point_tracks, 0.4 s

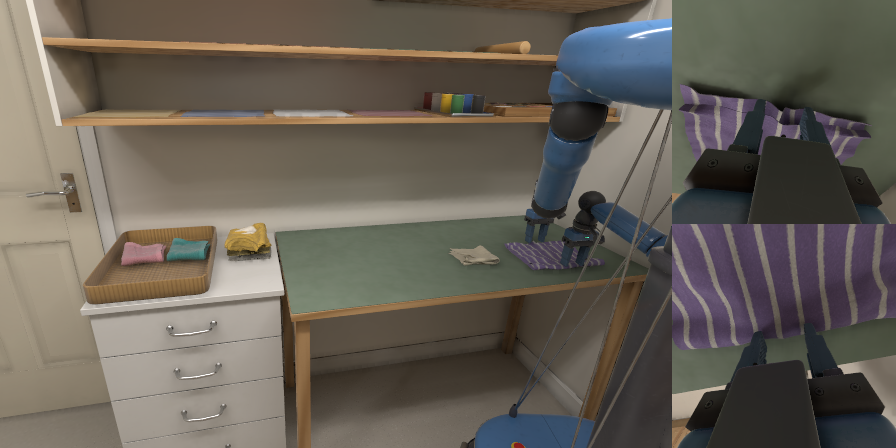R 832 132 1338, -3 91 41, 99 -4 16, 50. L 801 60 1530, -2 94 35, 99 -4 16, 46. Base. Camera 620, 2 -93 -36
0: (581.5, 229.7, 1.288)
1: (562.5, 261.0, 1.332)
2: (580.2, 259.9, 1.343)
10: (540.0, 209.6, 1.488)
11: (541.3, 237.4, 1.536)
12: (526.4, 238.2, 1.525)
base: (0.000, 0.000, 0.000)

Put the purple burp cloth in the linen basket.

0: (580.4, 233.9, 1.293)
1: (561.5, 264.9, 1.337)
2: (579.1, 263.8, 1.348)
10: (539.2, 212.3, 1.493)
11: (540.6, 240.0, 1.541)
12: (525.8, 240.9, 1.530)
